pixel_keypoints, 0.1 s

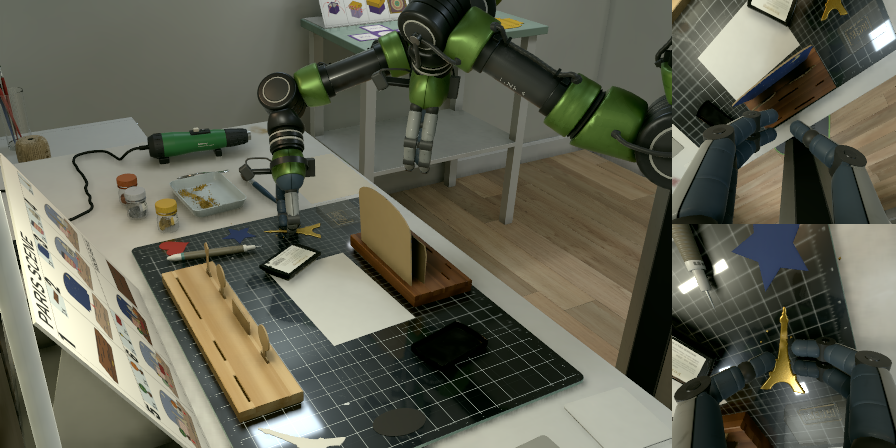R -81 12 1301, 1 93 38, -16 -37 91, 16, tips 0 -17 130, 12 16 130, -12 16 131. L 127 -99 1104, -9 90 43, 25 -40 88, 13, tips 0 15 145, 12 -15 147, -12 -15 147. Base. Camera 634, 0 -88 -47

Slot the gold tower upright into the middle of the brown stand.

R452417501455518499453505503t500501499i500500500m500500500 L593286500583395502580408498t500500500i500500500m500500501 B500500500
